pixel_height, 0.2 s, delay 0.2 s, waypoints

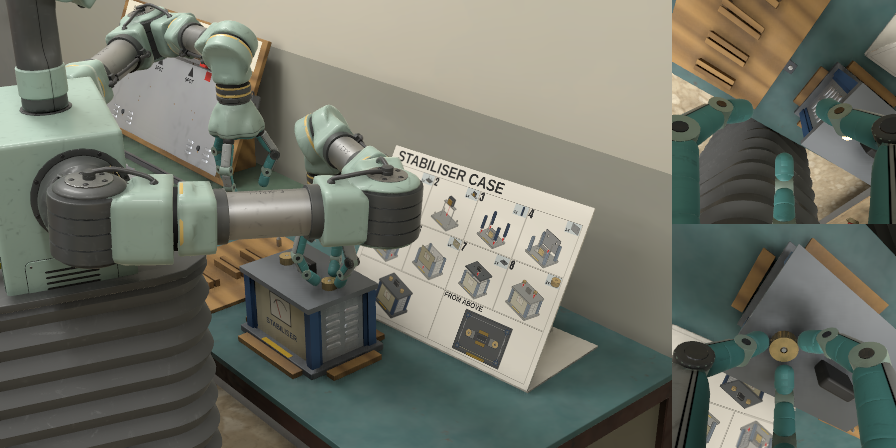R -33 761 1490, 0 100 0, -68 0 73, 29, tips 0 -23 146, 20 11 146, -18 11 146. L -186 674 1685, 1 100 0, 97 -1 23, 59, tips 0 38 147, 32 -19 146, -33 -18 147. Base. Camera 909, -1 41 91, 100 3 0

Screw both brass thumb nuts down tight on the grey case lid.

R336248202500500500531t500485500i513508500m486508500 L240181234501502500501t500501500i500499501m499501500 B500500500
